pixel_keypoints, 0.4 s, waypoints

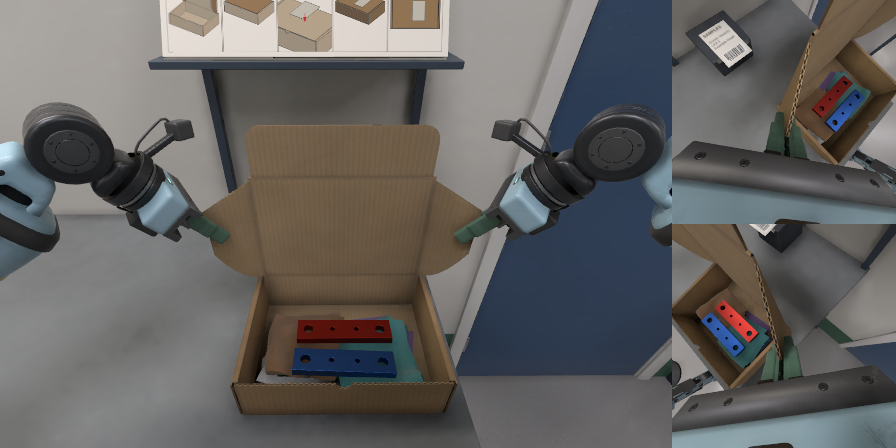R 197 13 497, -47 47 75, 57 -49 66, 3. L -177 13 493, 46 46 76, 58 48 -65, 3. Base. Head 0 36. Camera 510, 0 -81 -59

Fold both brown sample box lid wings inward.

R694459454619523481628512481 L320461456392524482381513482 B500500500
